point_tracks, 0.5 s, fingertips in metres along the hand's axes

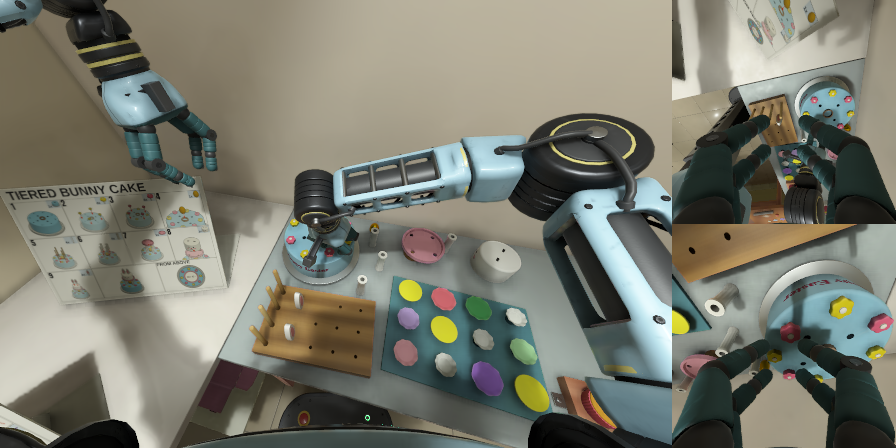R -2 42 548, 13 37 92, -90 -34 26, 28, tips 18 -22 131, 19 22 131, -19 21 130, -19 -21 130. L -236 -89 367, 16 71 69, 45 -67 59, 29, tips 19 23 131, 19 -22 131, -19 -22 131, -19 23 131. Base. Camera 580, 0 -66 -75
0: (325.7, 221.9, 0.437)
1: (343.0, 243.8, 0.541)
2: (325.2, 236.7, 0.554)
3 thumb: (0.018, -0.022, 0.131)
4 index: (0.019, 0.022, 0.131)
5 middle: (-0.019, 0.021, 0.130)
6 ring: (-0.019, -0.021, 0.130)
10: (133.9, 85.8, 0.284)
11: (202.6, 161.1, 0.381)
12: (177.9, 176.8, 0.352)
13 thumb: (0.019, 0.023, 0.131)
14 index: (0.019, -0.022, 0.131)
15 middle: (-0.019, -0.022, 0.131)
16 ring: (-0.019, 0.023, 0.131)
base: (0.000, 0.000, 0.000)

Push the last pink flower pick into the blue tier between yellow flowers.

0: (332.2, 229.4, 0.447)
1: (348.0, 249.5, 0.551)
2: (330.5, 242.5, 0.564)
4 index: (0.019, 0.021, 0.131)
5 middle: (-0.019, 0.022, 0.131)
6 ring: (-0.019, -0.022, 0.131)
10: (134.4, 85.7, 0.285)
11: (203.0, 161.0, 0.381)
12: (178.1, 176.8, 0.352)
14 index: (0.019, -0.023, 0.132)
15 middle: (-0.019, -0.023, 0.132)
